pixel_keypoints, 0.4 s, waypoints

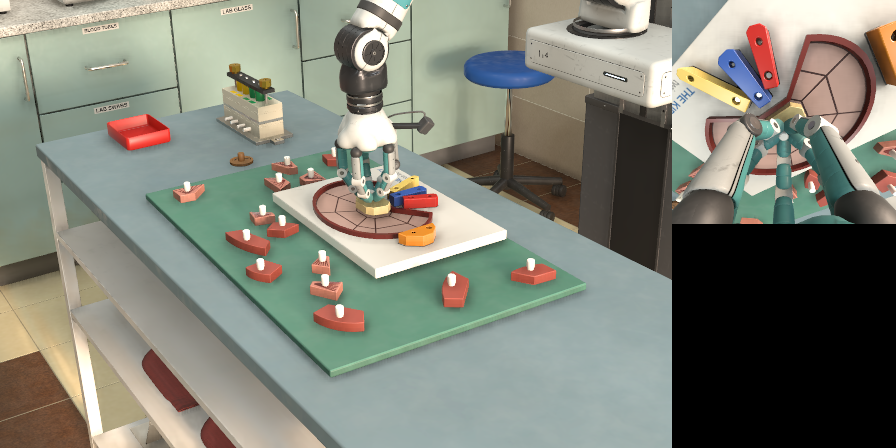R 59 -55 1736, 7 90 43, -87 26 -41, 8, tips 0 -13 146, 11 -4 146, 7 9 146, -7 10 146, -12 -4 145. Base. Camera 1586, -4 -91 -42

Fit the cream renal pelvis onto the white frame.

R529355501538451500528456502t500504498i495501498m496495496r504495496l506501497 B500499500
